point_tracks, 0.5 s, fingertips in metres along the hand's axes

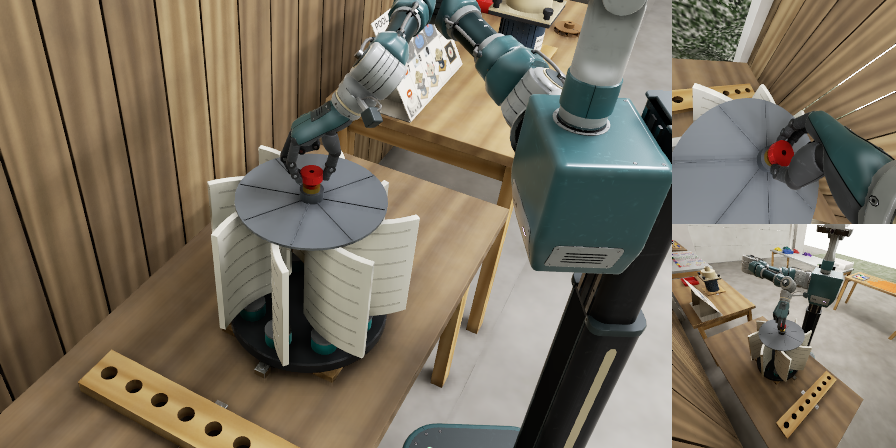R -43 -89 1236, -4 76 64, -100 1 -8, 30, tips 15 24 124, 24 69 125, 5 69 125, -10 41 57, -22 42 51. Base. Camera 1801, 4 -76 -64
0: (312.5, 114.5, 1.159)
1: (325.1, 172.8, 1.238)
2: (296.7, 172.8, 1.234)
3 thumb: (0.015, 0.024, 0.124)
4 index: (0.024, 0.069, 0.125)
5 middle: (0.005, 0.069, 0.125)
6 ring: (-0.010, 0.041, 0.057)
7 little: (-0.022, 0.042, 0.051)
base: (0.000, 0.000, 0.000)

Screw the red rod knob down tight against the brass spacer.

0: (310.7, 114.7, 1.157)
1: (315.7, 177.6, 1.225)
2: (303.2, 168.0, 1.245)
3 thumb: (0.018, 0.046, 0.118)
4 index: (0.022, 0.056, 0.122)
5 middle: (0.005, 0.059, 0.122)
6 ring: (-0.011, 0.042, 0.056)
